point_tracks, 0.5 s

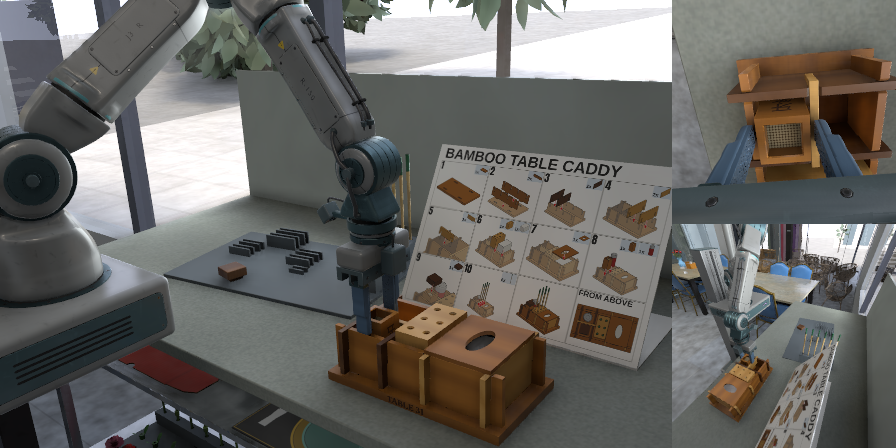R 60 133 998, 8 94 32, 65 -29 71, 54. Base. Camera 1345, -7 -95 -32
0: (371.9, 237.4, 0.960)
1: (361.0, 325.4, 0.972)
2: (391.7, 305.8, 1.024)
base: (0.000, 0.000, 0.000)

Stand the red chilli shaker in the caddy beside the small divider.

0: (371.3, 221.1, 0.953)
1: (360.3, 309.9, 0.965)
2: (391.3, 291.1, 1.017)
